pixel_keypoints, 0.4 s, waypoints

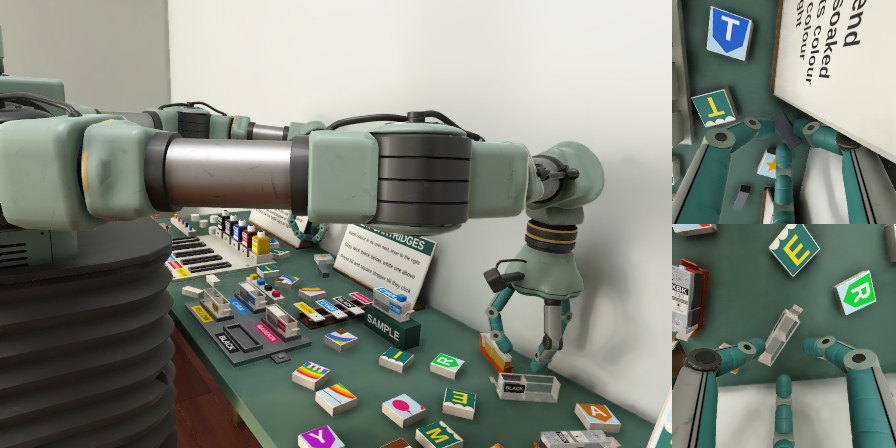R 265 172 661, -5 96 26, 3 -26 96, 45, tips 0 -30 147, 26 15 147, -26 15 147. L -62 27 1204, -6 91 40, 32 -36 87, 23, tips 0 20 146, 16 -10 146, -16 -10 145. Base. Camera 390, 5 -96 -26

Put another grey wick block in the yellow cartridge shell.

R706563500700704503685670497t500500500i500500500m500500500 L471439474471506470467513480t500497499i498502499m502502499 B500500500
